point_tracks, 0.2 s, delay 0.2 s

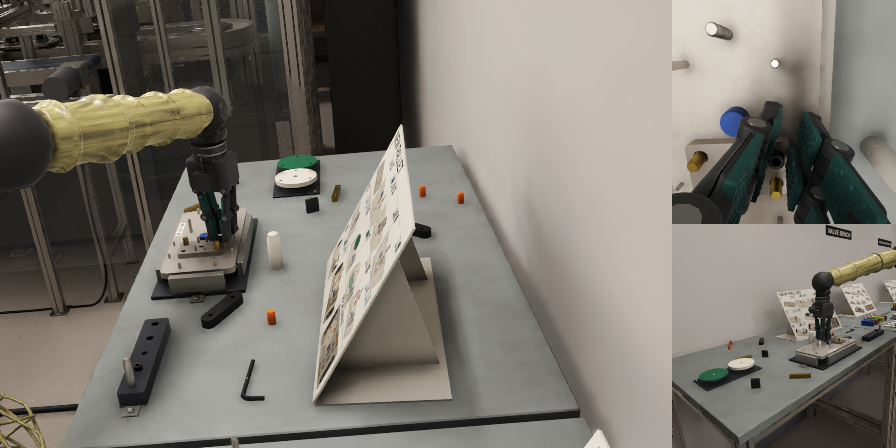R -216 7 1458, 9 90 42, 95 5 -30, 16. Base. Camera 672, -8 -90 -42
0: (211.7, 167.8, 1.408)
1: (212.9, 226.0, 1.464)
2: (230.1, 227.0, 1.453)
base: (0.000, 0.000, 0.000)

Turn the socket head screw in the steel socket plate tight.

0: (207.6, 167.9, 1.409)
1: (208.2, 227.7, 1.459)
2: (227.1, 225.6, 1.460)
